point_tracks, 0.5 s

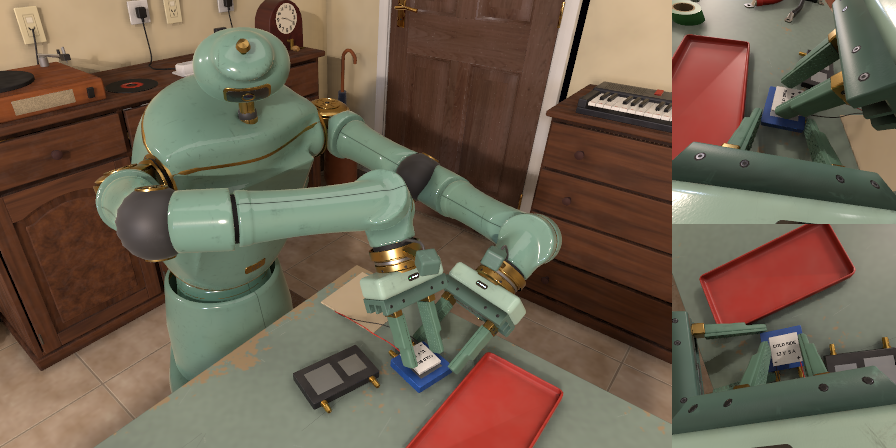R 118 173 669, 27 96 8, -82 27 -51, 39. L 146 178 696, -66 74 -11, -58 -41 70, 60. Camera 533, 0 -85 -52
0: (398.6, 265.9, 0.659)
1: (436.5, 341.1, 0.684)
2: (405.1, 358.5, 0.653)
10: (491.0, 284.3, 0.709)
11: (418.5, 332.0, 0.724)
12: (459.2, 365.2, 0.668)

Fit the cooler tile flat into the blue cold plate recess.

0: (398.8, 270.6, 0.664)
1: (435.1, 345.4, 0.689)
2: (406.4, 361.8, 0.660)
10: (490.9, 285.3, 0.710)
11: (419.6, 333.9, 0.723)
12: (457.8, 365.2, 0.670)
